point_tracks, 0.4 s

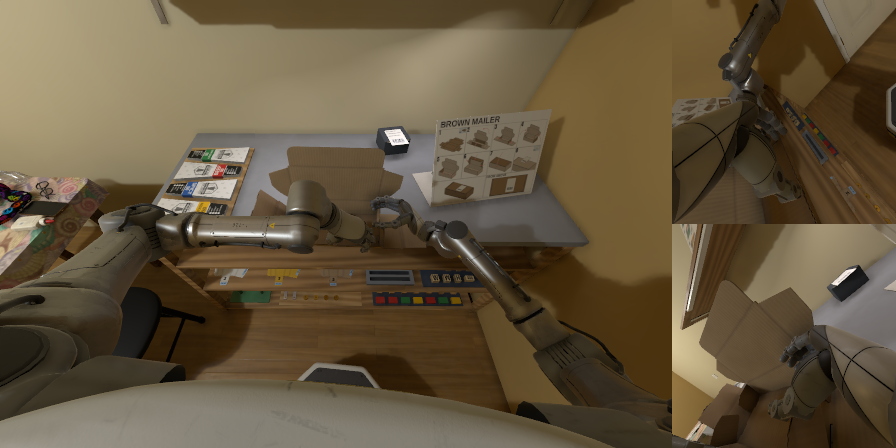R 126 -34 746, -99 5 12, 3 -82 57, 63, tips 12 11 134, 24 90 135, 7 91 135, -8 88 131. L 31 60 671, -7 39 92, -99 -10 -4, 79, tips 11 -4 134, 25 -98 135, 7 -99 135, -12 -99 131. Base. Head 5 53. Camera 1491, 0 -60 -80
0: (414.0, 210.2, 0.731)
1: (375.7, 223.0, 0.722)
2: (374.1, 202.1, 0.770)
3: (0.012, 0.011, 0.134)
4: (0.024, 0.090, 0.135)
5: (0.007, 0.091, 0.135)
6: (-0.008, 0.088, 0.131)
10: (351.6, 228.6, 0.561)
11: (328.5, 242.4, 0.669)
12: (362.8, 245.7, 0.673)
13: (0.011, -0.004, 0.134)
14: (0.025, -0.098, 0.135)
15: (0.007, -0.099, 0.135)
16: (-0.012, -0.099, 0.131)
base: (0.000, 0.000, 0.000)
head: (0.089, 0.921)

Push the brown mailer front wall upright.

0: (413.4, 211.2, 0.737)
1: (375.6, 223.7, 0.726)
2: (373.8, 203.4, 0.775)
3: (0.012, 0.012, 0.134)
5: (0.006, 0.091, 0.135)
6: (-0.016, 0.094, 0.131)
10: (355.8, 245.6, 0.565)
11: (331.6, 254.7, 0.674)
12: (365.4, 259.4, 0.679)
15: (0.006, -0.098, 0.135)
head: (0.091, 0.920)
